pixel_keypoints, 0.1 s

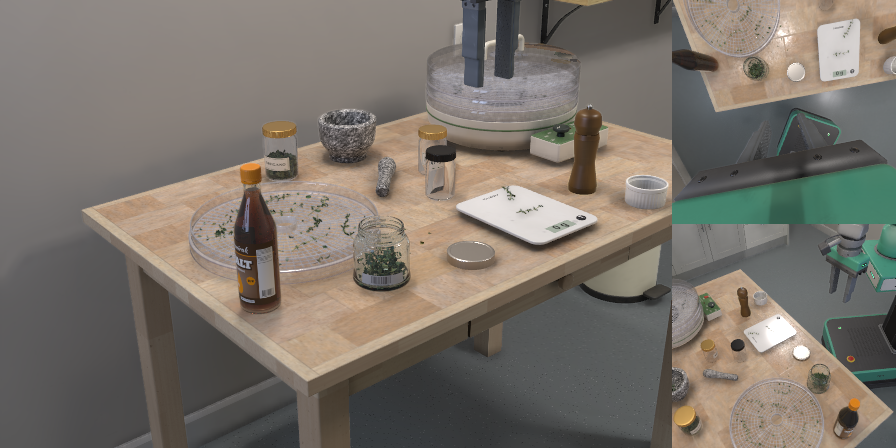R 193 -191 1127, 3 91 41, 77 -29 57, 46. Camera 623, -3 -91 -42

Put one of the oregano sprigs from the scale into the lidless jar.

R663148533647293531670278532
